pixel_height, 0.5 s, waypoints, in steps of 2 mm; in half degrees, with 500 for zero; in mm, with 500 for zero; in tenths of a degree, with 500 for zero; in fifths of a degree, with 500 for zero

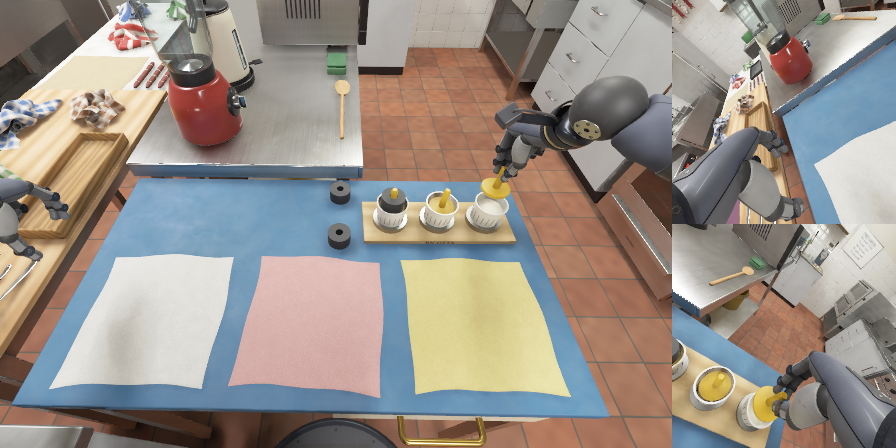R 318 411 449, 0 100 0, 7 0 100, 5, tips 15 34 124, 24 55 125, 6 54 125, -10 43 56, -22 42 51. L -470 415 307, 0 100 0, 8 0 -100, 66, tips 15 -6 125, 23 -87 125, 6 -88 126, -10 -40 66, -22 -39 60. Base. Head 0 52. Camera 1437, 0 79 62, 100 0 0

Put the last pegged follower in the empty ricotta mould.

R503181496500502500495t500511497i499496499m500494497r500499500l500500500 L045232511500500500501t500500500i500499500m500500500r500500500l501500499 B500500500 E500499
